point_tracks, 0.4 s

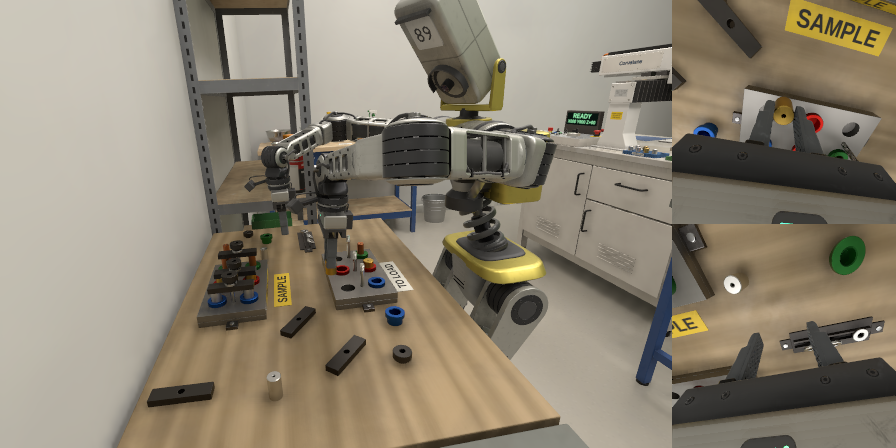R -154 9 1066, 8 94 34, -16 -32 93, 57. L -14 81 810, -4 95 32, -16 -32 93, 25. Base. Camera 440, -4 -94 -33
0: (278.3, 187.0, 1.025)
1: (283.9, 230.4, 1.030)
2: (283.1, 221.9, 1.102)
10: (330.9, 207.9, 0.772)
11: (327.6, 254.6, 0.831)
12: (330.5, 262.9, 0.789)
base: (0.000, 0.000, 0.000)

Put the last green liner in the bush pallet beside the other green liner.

0: (263.0, 189.0, 1.100)
1: (266.9, 229.6, 1.105)
2: (267.2, 221.5, 1.177)
10: (341.5, 205.3, 0.834)
11: (338.7, 250.8, 0.882)
12: (340.1, 254.1, 0.864)
